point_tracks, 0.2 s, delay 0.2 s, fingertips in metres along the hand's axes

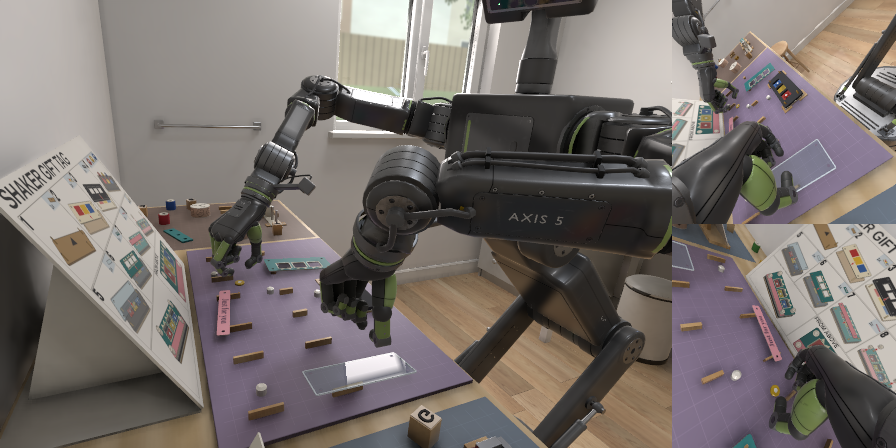R -181 92 726, -6 95 31, -60 22 -77, 15, tips 17 25 106, 17 69 108, 6 43 74, -10 40 66, -21 39 59. L 39 144 491, 0 99 17, 36 16 -92, 12, tips 17 -28 107, 17 -67 108, 6 -44 74, -10 -41 66, -21 -39 60. Base. Camera 345, 5 -95 -31
0: (236.7, 210.6, 0.688)
1: (245.4, 269.2, 0.739)
2: (230.5, 275.2, 0.712)
3 thumb: (0.017, 0.025, 0.106)
4 index: (0.017, 0.069, 0.108)
5 middle: (0.006, 0.043, 0.074)
6 ring: (-0.010, 0.040, 0.066)
7 little: (-0.021, 0.039, 0.059)
10: (367.3, 243.9, 0.470)
11: (371.6, 342.3, 0.476)
12: (360.6, 331.3, 0.506)
13 thumb: (0.017, -0.028, 0.107)
14 index: (0.017, -0.067, 0.108)
15 middle: (0.006, -0.044, 0.074)
16 ring: (-0.010, -0.041, 0.066)
17 little: (-0.021, -0.039, 0.060)
base: (0.000, 0.000, 0.000)

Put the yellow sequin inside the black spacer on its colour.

0: (237.0, 217.1, 0.692)
1: (245.6, 274.9, 0.743)
2: (230.7, 281.1, 0.716)
7 little: (-0.021, 0.039, 0.058)
10: (367.3, 243.9, 0.471)
11: (371.6, 342.4, 0.476)
12: (360.5, 331.2, 0.506)
16 ring: (-0.010, -0.040, 0.066)
17 little: (-0.022, -0.039, 0.059)
